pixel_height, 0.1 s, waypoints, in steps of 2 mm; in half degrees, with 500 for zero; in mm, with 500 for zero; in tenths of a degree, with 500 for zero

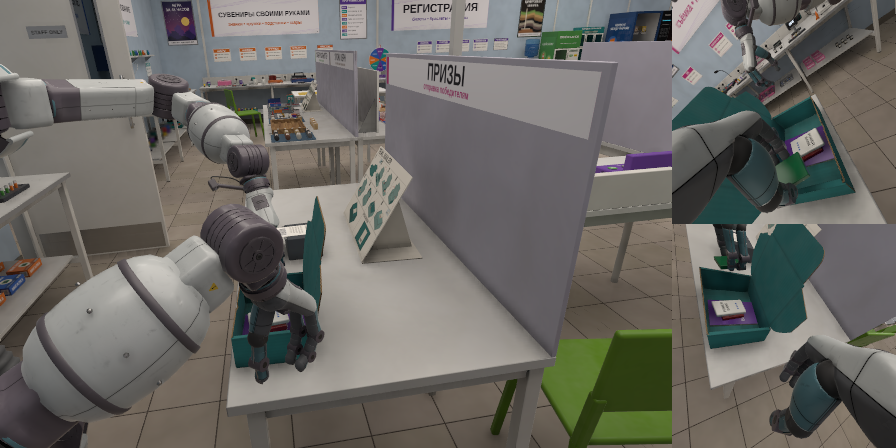R -108 470 539, -16 97 -19, 62 25 74, 50, tips 21 23 153, 30 93 155, 6 93 155. L -183 482 930, 10 99 4, -39 0 92, 40, tips 22 -27 153, 30 -87 154, 6 -87 155. Base. Camera 1400, -1 39 92, 100 3 0

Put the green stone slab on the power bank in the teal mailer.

R278362465499501501499t500500500i500500500m500500500 L262272457500509499486t501482496i500511498m500507498 B500500500
